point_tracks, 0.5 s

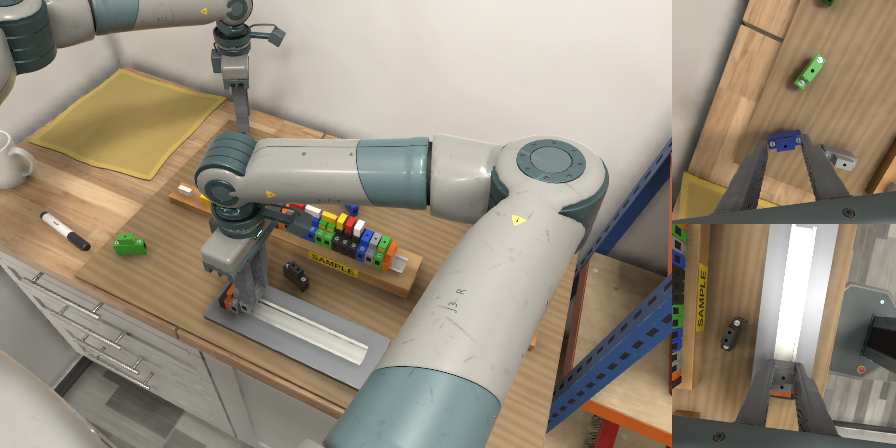R -130 102 762, -3 64 77, -43 69 -59, 25. L -200 -229 1039, -4 64 77, 12 77 -63, 44. Base. Camera 748, 4 -64 -77
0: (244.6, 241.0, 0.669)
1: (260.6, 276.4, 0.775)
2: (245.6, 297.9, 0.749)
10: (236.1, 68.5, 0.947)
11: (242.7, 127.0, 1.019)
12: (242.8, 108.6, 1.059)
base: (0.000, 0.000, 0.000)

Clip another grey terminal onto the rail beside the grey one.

0: (244.7, 242.4, 0.672)
1: (259.0, 279.6, 0.775)
2: (247.3, 296.4, 0.754)
10: (236.1, 68.3, 0.946)
11: (242.6, 126.9, 1.018)
12: (242.7, 108.4, 1.058)
